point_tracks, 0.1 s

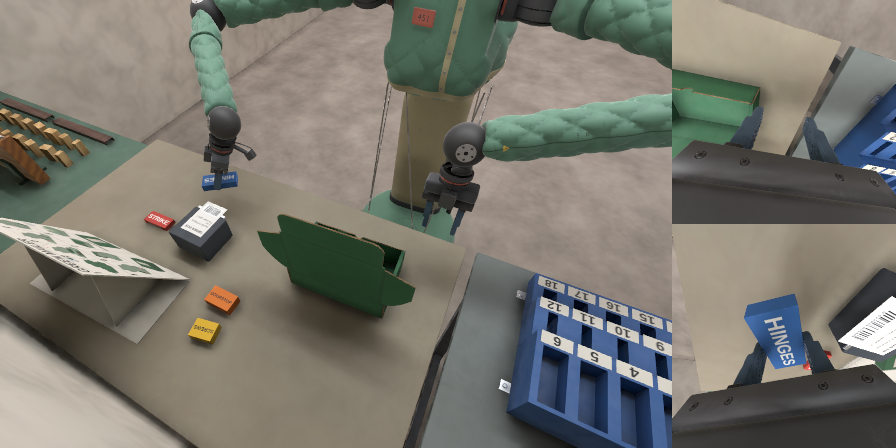R -371 -139 1027, -33 64 69, 17 76 -63, 49. L 249 2 787, -5 78 63, 90 30 -30, 56. Base. Camera 781, -3 -63 -77
0: (220.3, 148.3, 0.944)
1: (217.5, 171.5, 1.048)
2: (216.2, 186.4, 1.005)
10: (452.5, 181.3, 0.712)
11: (454.6, 228.9, 0.776)
12: (422.9, 219.2, 0.799)
base: (0.000, 0.000, 0.000)

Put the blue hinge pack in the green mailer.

0: (227.1, 148.0, 0.924)
1: (222.9, 172.9, 1.025)
2: (223.3, 186.9, 0.985)
10: (452.3, 181.2, 0.712)
11: (454.4, 228.7, 0.776)
12: (422.7, 219.0, 0.799)
